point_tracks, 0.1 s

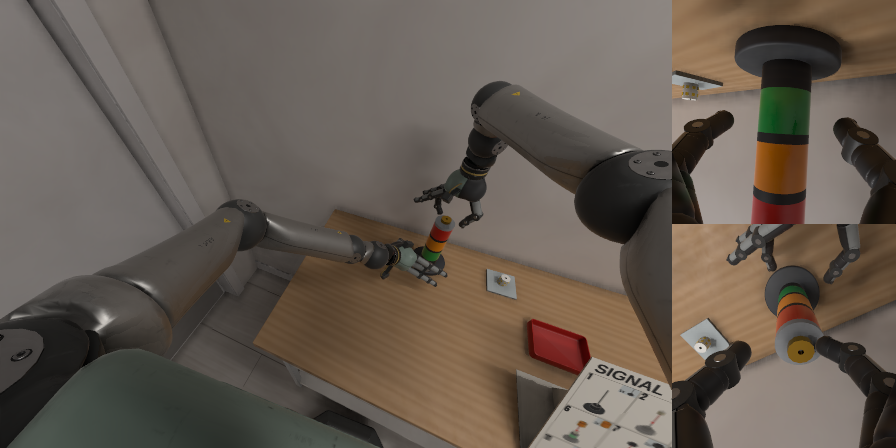R 321 -22 700, 1 67 74, -69 -53 49, 50, tips 0 -35 145, 23 101 131, 0 33 146, -23 101 131. L 276 104 839, 74 9 67, -47 -65 60, 78, tips 0 49 146, 23 -100 131, 0 -47 147, -23 -102 129. Base. Camera 777, 0 -68 -74
0: (467.0, 180.7, 0.611)
1: (462.3, 221.6, 0.683)
2: (439.3, 208.6, 0.717)
3: (0.000, -0.035, 0.145)
4: (0.023, 0.101, 0.131)
5: (0.000, 0.033, 0.146)
6: (-0.023, 0.101, 0.131)
10: (397.3, 254.2, 0.758)
11: (408.3, 243.9, 0.868)
12: (428.0, 265.3, 0.810)
13: (0.000, 0.049, 0.146)
14: (0.023, -0.100, 0.131)
15: (0.000, -0.047, 0.147)
16: (-0.023, -0.102, 0.129)
base: (0.000, 0.000, 0.000)

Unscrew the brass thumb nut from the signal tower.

0: (466.9, 180.6, 0.611)
1: (462.3, 221.6, 0.683)
2: (439.2, 208.5, 0.717)
3: (0.000, -0.036, 0.145)
4: (0.023, 0.103, 0.129)
5: (0.000, 0.033, 0.147)
6: (-0.023, 0.103, 0.129)
10: (397.7, 254.1, 0.760)
11: (408.8, 243.9, 0.870)
12: (428.3, 265.2, 0.811)
14: (0.023, -0.103, 0.129)
16: (-0.023, -0.103, 0.130)
